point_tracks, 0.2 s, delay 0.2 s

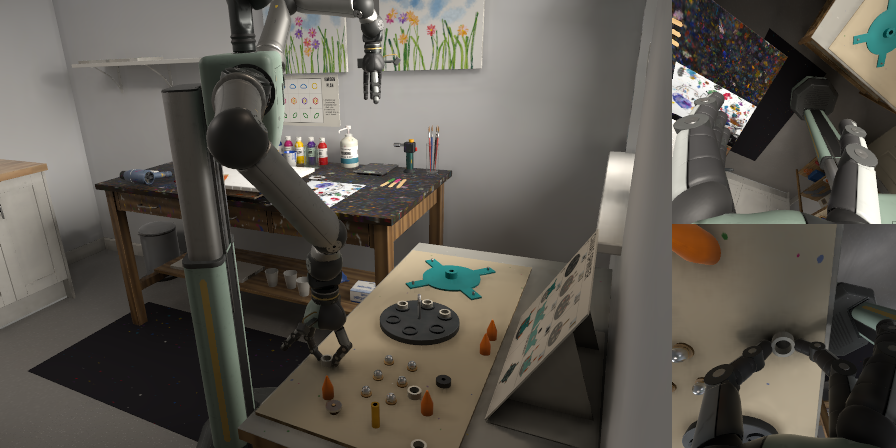R -21 299 1149, 1 94 35, -88 -16 45, 23, tips 0 -22 145, 23 99 132, 0 19 146, -23 98 133. L 133 -444 1778, 5 94 33, 2 33 -94, 126, tips 0 76 145, 23 -74 147, 0 -74 147, -23 -74 147. Base. Camera 1491, -5 -94 -33
0: (324.7, 308.7, 1.107)
1: (334.1, 357.9, 1.139)
2: (317.6, 352.7, 1.159)
3: (0.000, -0.022, 0.145)
4: (0.023, 0.099, 0.132)
5: (0.000, 0.019, 0.146)
6: (-0.023, 0.098, 0.133)
10: (372.1, 60.2, 1.738)
11: (374.9, 98.3, 1.709)
12: (371.2, 94.2, 1.847)
13: (0.000, 0.076, 0.145)
14: (0.023, -0.074, 0.147)
15: (0.000, -0.074, 0.147)
16: (-0.023, -0.074, 0.147)
base: (0.000, 0.000, 0.000)

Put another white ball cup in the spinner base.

0: (336.8, 294.7, 1.125)
1: (343.3, 342.4, 1.162)
2: (331.7, 340.3, 1.170)
3: (0.000, -0.012, 0.141)
4: (0.023, 0.089, 0.139)
5: (0.000, 0.003, 0.141)
6: (-0.023, 0.088, 0.140)
10: (372.0, 60.1, 1.738)
11: (374.9, 98.3, 1.709)
12: (371.1, 94.1, 1.847)
